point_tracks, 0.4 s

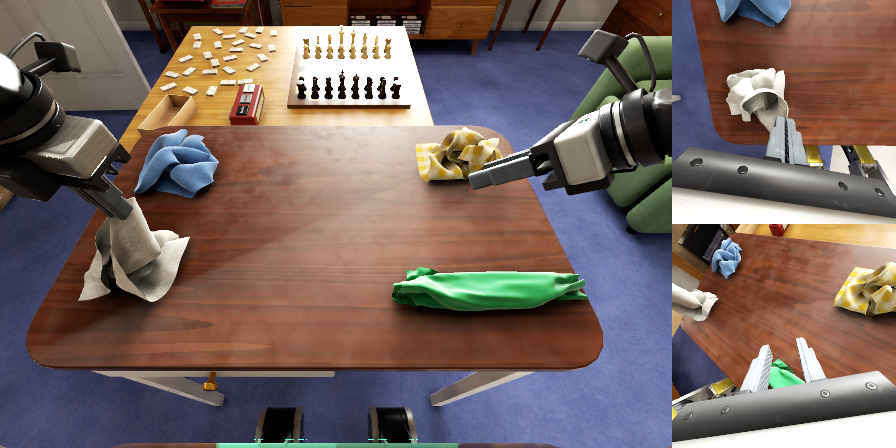R 195 -64 393, -57 15 81, 71 -40 58, 34. L -261 -20 363, 1 51 86, 98 18 -12, 2. Base. Head 0 54. Camera 1260, 0 -58 -81
0: (608.0, 137.6, 0.296)
1: (478.0, 179.8, 0.377)
2: (495.9, 166.8, 0.408)
10: (25.5, 127.8, 0.259)
11: (123.2, 207.7, 0.361)
12: (106.7, 204.5, 0.364)
base: (0.000, 0.000, 0.000)
head: (0.000, 0.948)

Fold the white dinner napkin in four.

0: (608.0, 137.6, 0.296)
1: (478.0, 179.8, 0.377)
2: (495.8, 166.8, 0.408)
10: (-4.1, 20.0, 0.209)
11: (126.9, 138.6, 0.317)
12: (107.0, 135.5, 0.320)
